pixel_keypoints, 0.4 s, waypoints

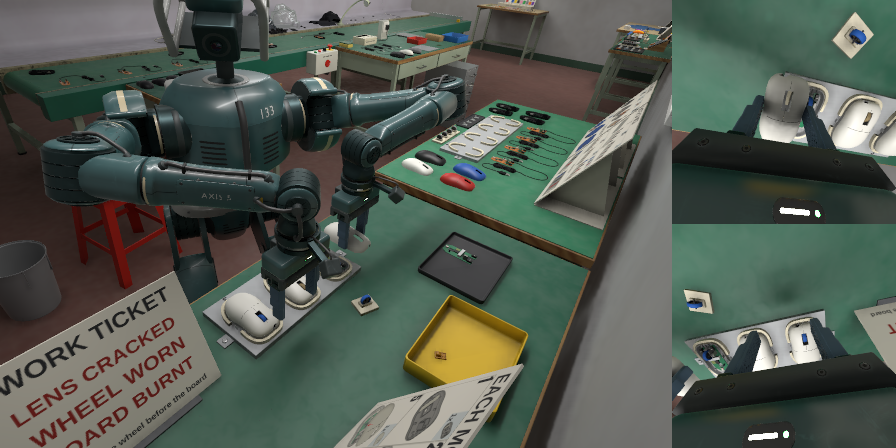R -70 129 675, -8 82 57, -62 41 -67, 70. L 35 27 866, -6 82 57, -62 42 -66, 54. Base. Camera 601, 7 -82 -57

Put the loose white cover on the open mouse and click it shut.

R461528500 L498464490485543495502524486 B500500500
